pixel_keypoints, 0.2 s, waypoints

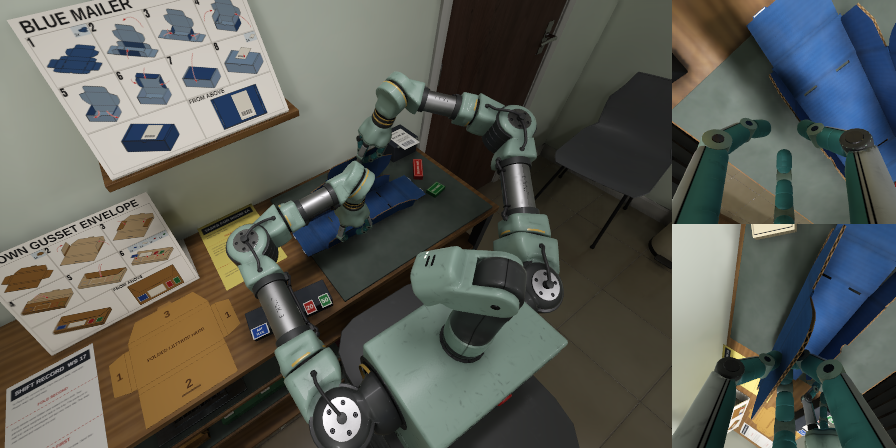R 80 -197 969, -27 50 82, 41 83 -37, 0, tips 0 -10 145, 6 2 145, -4 3 146. L 42 19 959, -1 50 87, -41 -79 45, 34, tips 0 25 146, 21 -12 147, -22 -12 147. Base. Camera 862, -6 -63 -77

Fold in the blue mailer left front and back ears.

R540357500521390508530413492t500529479i466481465m534479464 L532470519520486520531511524t500499499i501500500m500500500 B500500500
